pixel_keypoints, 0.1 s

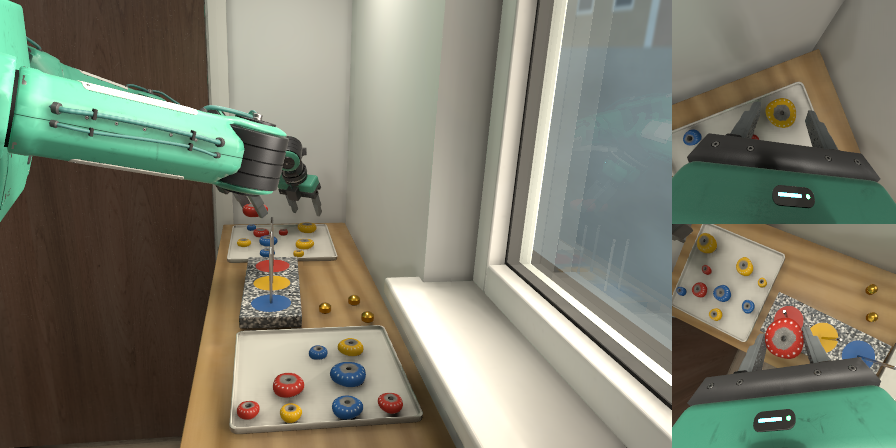R -183 -35 1229, 34 74 58, 67 25 -70, 53. L -86 -42 1601, 19 69 69, 91 13 -39, 67. Base. Camera 516, 2 -95 -30

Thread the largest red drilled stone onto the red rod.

R401410509418469505433479511 L460434501 B500500500
